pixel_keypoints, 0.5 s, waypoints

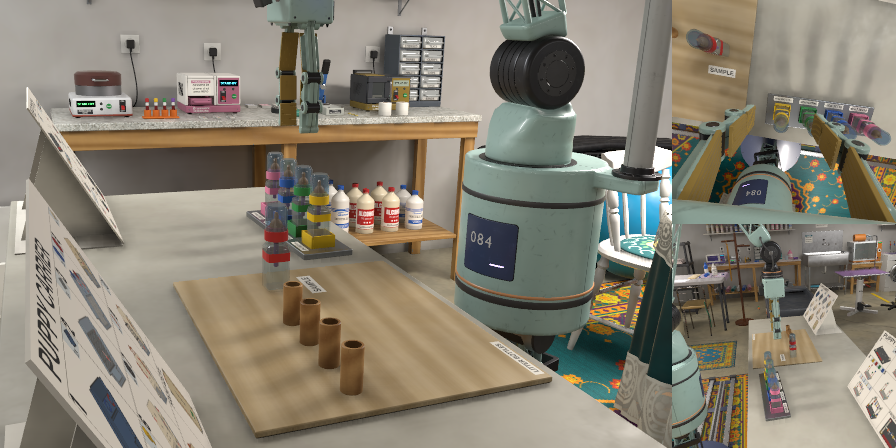R -69 -194 1309, -3 96 26, -42 -25 87, 90. Base. Camera 418, 3 -96 -26

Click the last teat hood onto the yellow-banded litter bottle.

done
